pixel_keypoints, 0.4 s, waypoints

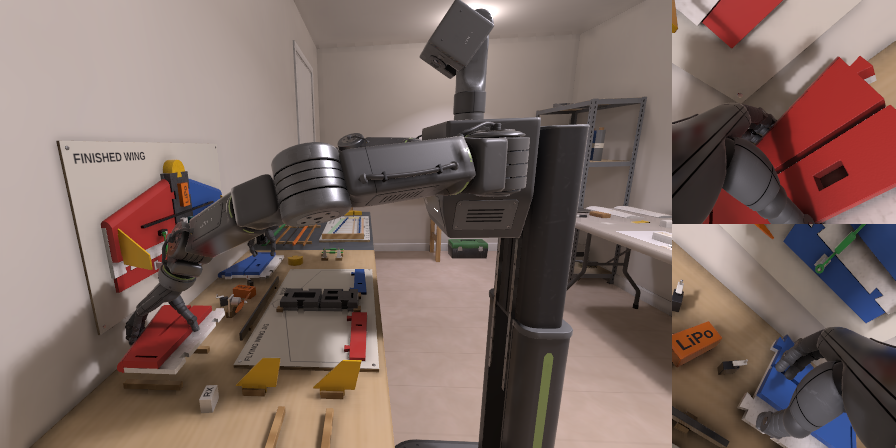R -233 92 1055, 3 97 23, -99 1 12, 43, tips 13 11 105, 20 67 105, 5 67 106, -8 34 55, -18 33 50. L -335 215 652, 13 96 23, 99 -13 1, 81, tips 13 16 100, 18 -96 100, 3 -95 102, -10 -95 99, -23 -85 87. Base. Camera 426, -3 -97 -23

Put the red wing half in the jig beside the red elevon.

R424487500439541499417541500i500500500m500500500r500500500l500500500 L363544527401621529352631529t500498501i500505502m500501500l499498498 B500500500
